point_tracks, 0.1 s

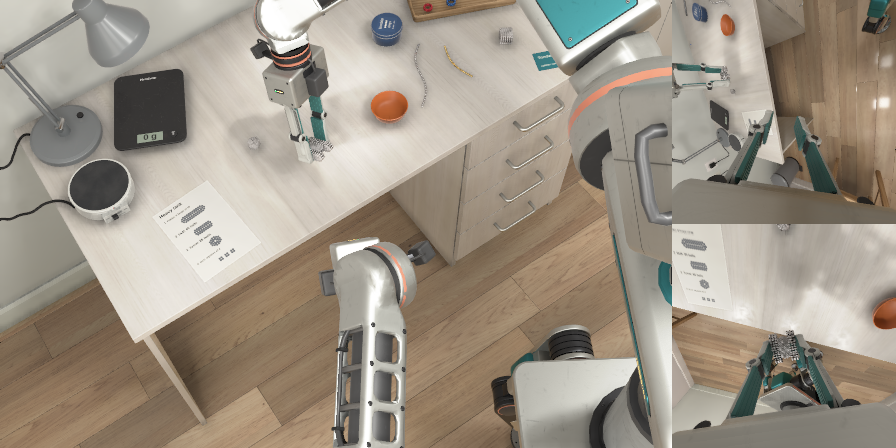R -41 -141 1503, 16 70 70, 53 -66 53, 40. L 12 72 1266, -13 1 99, 17 99 1, 38. Camera 1372, -6 -49 -87
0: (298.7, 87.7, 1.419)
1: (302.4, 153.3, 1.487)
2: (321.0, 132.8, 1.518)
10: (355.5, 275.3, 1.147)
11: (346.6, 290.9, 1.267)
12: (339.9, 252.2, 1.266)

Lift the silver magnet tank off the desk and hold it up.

0: (296.8, 95.4, 1.408)
1: (307.0, 155.5, 1.483)
2: (315.2, 149.3, 1.492)
10: (354.4, 273.4, 1.184)
11: (341.2, 273.6, 1.306)
12: (333.7, 237.2, 1.294)
